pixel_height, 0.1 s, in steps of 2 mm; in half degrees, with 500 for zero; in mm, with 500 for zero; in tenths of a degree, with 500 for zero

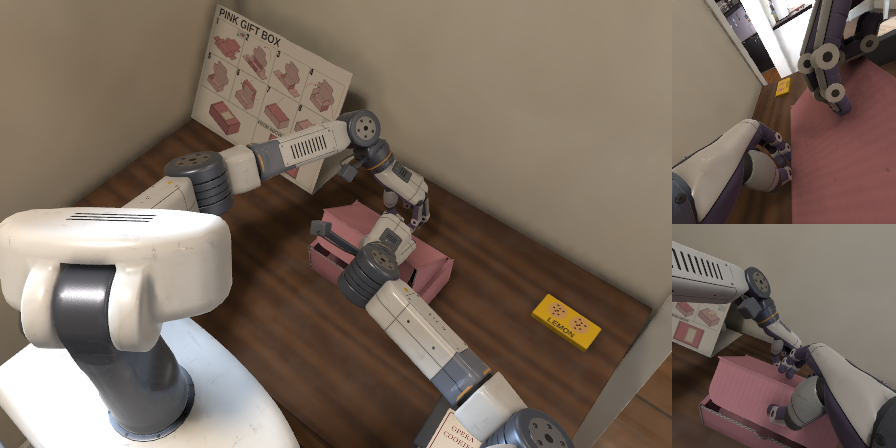R 54 957 702, -19 89 42, 61 -23 76, 47, tips 15 15 124, 24 78 125, 6 77 124, -10 40 63, -21 40 57. L 124 1039 803, 2 98 -20, -93 9 35, 5, tips 15 -37 124, 24 -57 125, 6 -57 125, -10 -40 66, -22 -39 60. Base. Camera 1866, -1 79 61, 100 1 0

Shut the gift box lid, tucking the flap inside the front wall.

R373242451514500489483t500507499i500499500m500497500r500500500l500500500 L403225413t500500500i500500499m500500500r499500500l501499500 B500500500
